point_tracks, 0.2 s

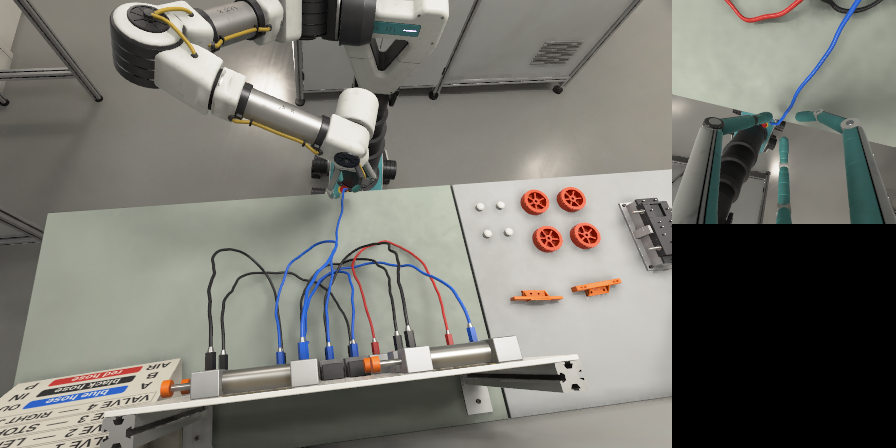R 21 -96 951, -6 37 93, -98 -17 1, 41, tips 0 -27 200, 23 13 199, -23 13 199. Base. Camera 904, 6 -37 -93
0: (347.2, 162.0, 0.840)
1: (354.7, 188.2, 0.951)
2: (331.8, 184.2, 0.952)
3: (0.000, -0.027, 0.200)
4: (0.023, 0.013, 0.199)
5: (-0.023, 0.013, 0.199)
base: (0.000, 0.000, 0.000)

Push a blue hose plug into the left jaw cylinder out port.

0: (344.7, 168.3, 0.868)
1: (351.8, 193.3, 0.979)
2: (329.8, 189.1, 0.980)
